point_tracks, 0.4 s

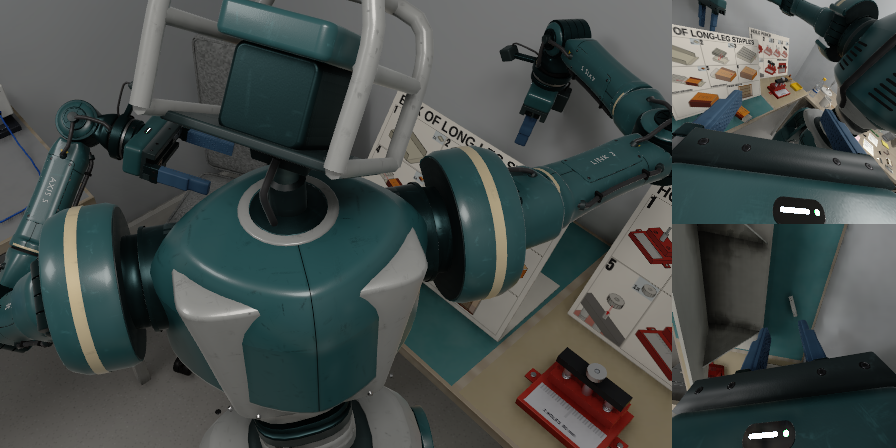R 357 -175 1310, -13 63 76, 42 -66 62, 40. L -183 -87 1044, 95 30 1, -17 55 -82, 110. Base. Camera 1076, 0 -68 -73
0: (547.0, 79.7, 1.218)
1: (520.3, 139.4, 1.291)
2: (528.2, 121.0, 1.328)
10: (136.9, 140.8, 1.043)
11: (199.2, 186.6, 0.990)
12: (226.1, 145.1, 1.097)
base: (0.000, 0.000, 0.000)

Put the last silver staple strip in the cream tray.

0: (538.2, 116.2, 1.283)
1: (514.3, 171.6, 1.356)
2: (521.4, 153.0, 1.393)
